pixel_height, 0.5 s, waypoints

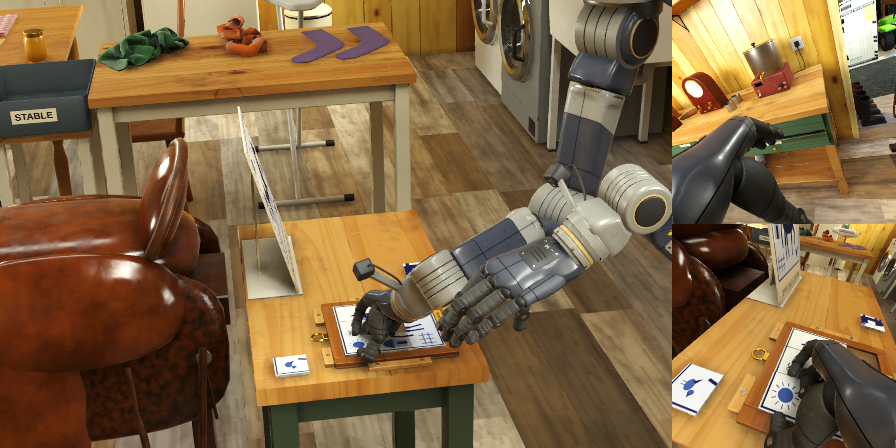R -7 921 1527, -47 88 -2, -13 -4 99, 29, tips 16 17 107, 16 78 108, 6 45 63, -10 43 56, -22 42 51. L 152 696 1199, -38 92 13, 83 28 48, 96, tips 15 12 123, 21 -106 124, 4 -106 125, -13 -107 122, -28 -104 102. Base. Camera 931, -2 42 91, 100 4 0

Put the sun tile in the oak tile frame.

R355347011500500500503t500499500i500502504m500500500r500499500l500500500 L483323235500500500500 B500500500
